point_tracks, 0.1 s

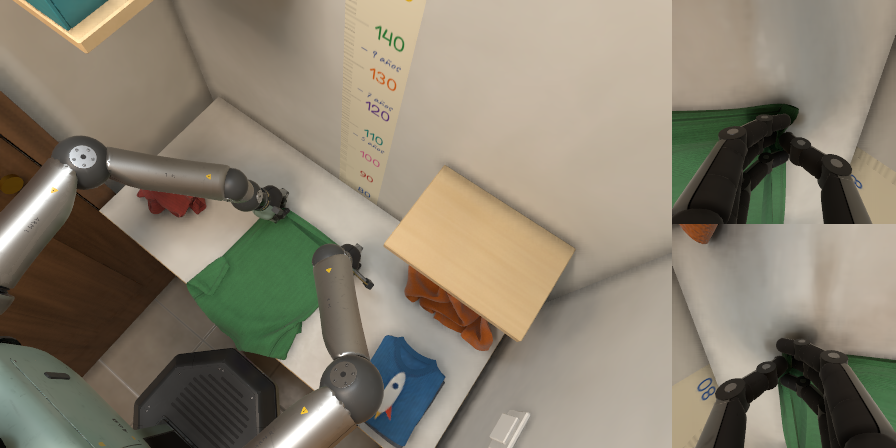R 44 100 1186, 22 5 97, -58 81 9, 0, tips 0 -4 142, 23 1 144, 0 13 148, -23 1 144. L -160 -53 1243, 23 6 97, 58 -81 -8, 0, tips 0 4 142, 23 -2 144, 0 -14 148, -23 0 143. Base. Camera 1176, 1 -35 -94
0: (342.1, 260.5, 1.069)
1: (353.1, 256.3, 1.185)
2: (348.8, 262.1, 1.186)
3: (0.000, -0.004, 0.142)
4: (0.023, 0.001, 0.144)
5: (0.000, 0.013, 0.148)
6: (-0.023, 0.001, 0.144)
10: (263.6, 200.0, 1.127)
11: (281.7, 202.0, 1.243)
12: (277.7, 207.6, 1.244)
13: (0.000, 0.004, 0.142)
14: (0.023, -0.002, 0.144)
15: (0.000, -0.014, 0.148)
16: (-0.023, 0.000, 0.143)
base: (0.000, 0.000, 0.000)

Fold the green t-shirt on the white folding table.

0: (341.8, 260.7, 1.068)
1: (352.9, 256.4, 1.184)
2: (348.7, 262.2, 1.186)
3: (0.000, 0.002, 0.139)
5: (0.000, 0.001, 0.144)
6: (-0.023, 0.000, 0.144)
10: (263.2, 200.3, 1.126)
11: (281.5, 202.1, 1.241)
12: (277.4, 207.8, 1.243)
13: (0.000, -0.002, 0.139)
15: (0.000, -0.002, 0.144)
16: (-0.023, -0.001, 0.144)
base: (0.025, 0.000, 0.000)
